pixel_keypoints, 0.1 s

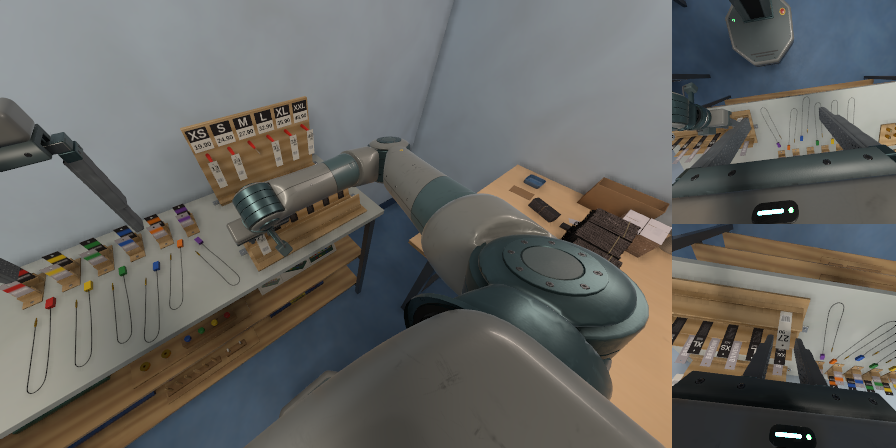R -217 32 641, -31 24 92, -81 44 -39, 39. L -354 27 304, 0 66 75, -80 45 -39, 128. Base. Camera 620, 0 -66 -75

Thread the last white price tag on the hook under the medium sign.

R423504547433511538415524540 L137417501 B500500500
